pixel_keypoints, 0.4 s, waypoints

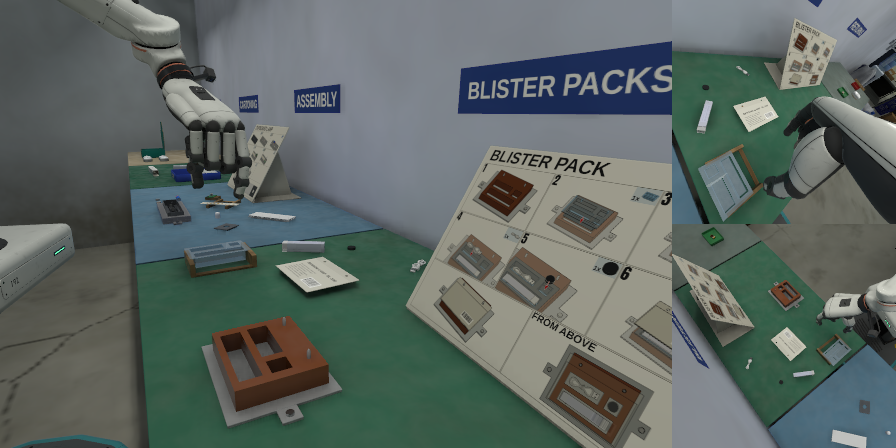R -228 -77 799, -6 96 29, 84 20 -51, 61, tips 22 10 177, 21 123 178, 9 62 105, -14 57 94, -30 55 85. Camera 321, 0 -97 -26

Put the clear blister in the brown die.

R373426631374502635384516605t500500500i500500500m500500500r500500500l500499500
